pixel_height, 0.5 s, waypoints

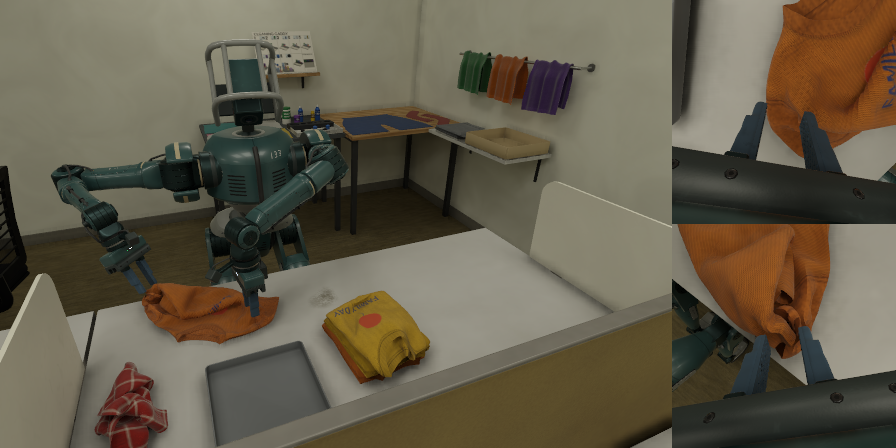R -506 634 882, 40 91 -13, -33 1 -95, 30. L -211 642 800, 0 100 1, -50 -1 87, 35. Base. Camera 706, 0 46 89, 100 0 0

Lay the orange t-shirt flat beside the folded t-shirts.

R143276108506511515500 L250309057500499499497 B500500500
